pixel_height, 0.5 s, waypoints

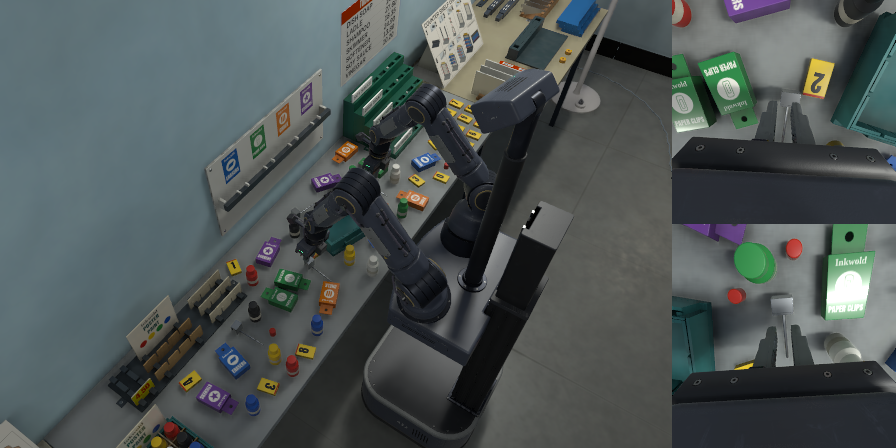R 142 1469 1429, -8 99 6, 61 0 80, 17. L -83 1460 1060, -16 98 13, 62 0 79, 17. Base. Camera 1533, 0 77 63, 100 0 0

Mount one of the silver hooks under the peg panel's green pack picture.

R372176061500500500500 L316260061500507500500 B500499500
